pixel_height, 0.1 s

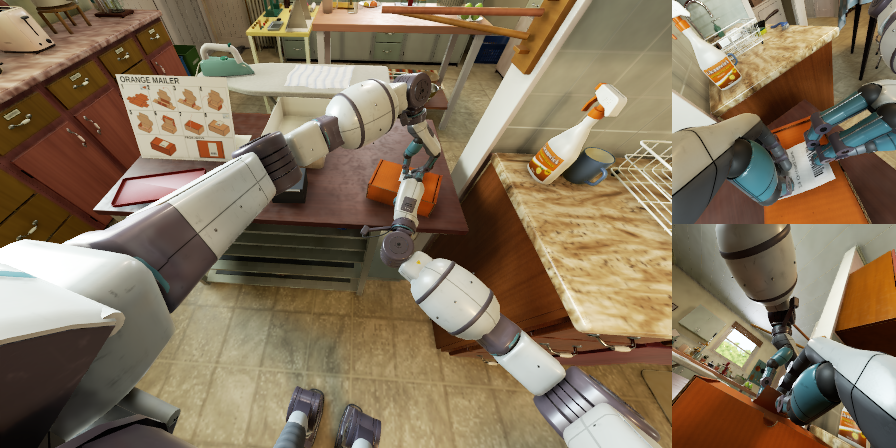R 239 520 525, 34 44 83, 20 -90 39, 0, tips 22 50 152, 29 65 154, 6 66 154. L 261 530 596, -22 97 -5, -95 -20 22, 9, tips 21 -42 153, 30 -71 154, 6 -72 153. Base. Head 18 55. Camera 625, 0 82 58, 100 0 0

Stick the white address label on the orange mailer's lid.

R409183105t501502500i500499500m499499500 L409172087500500501506t500501500i500494502m500495503 B500500500
